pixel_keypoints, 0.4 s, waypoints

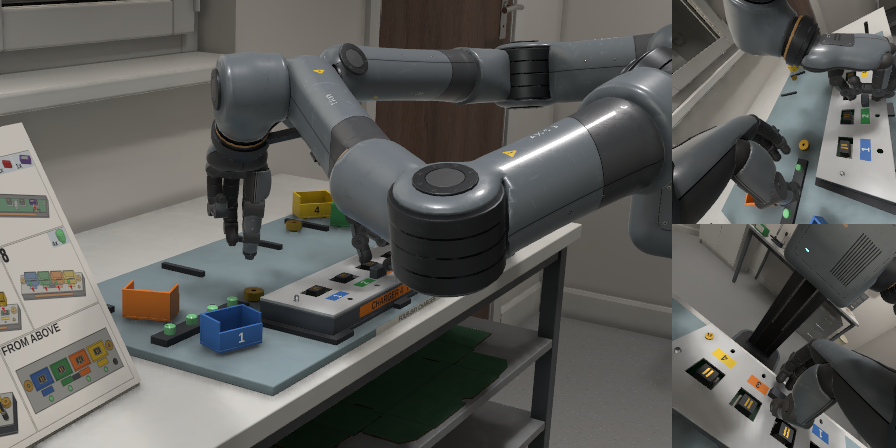R 56 39 1433, -4 97 25, 87 15 -46, 23, tips 17 27 123, 25 66 124, 6 66 124, -13 41 61. L -107 17 1323, -3 97 26, 24 26 -93, 41, tips 17 -18 124, 26 -75 125, 6 -75 125, -13 -40 67. Base. Camera 476, 4 -97 -26

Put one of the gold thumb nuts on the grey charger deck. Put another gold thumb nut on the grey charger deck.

R539379515519508520550521510t500494500i501506500m500507500r500499504 L416403542414556543416536540t500497500i500503500m500502500r500500500 B500500500
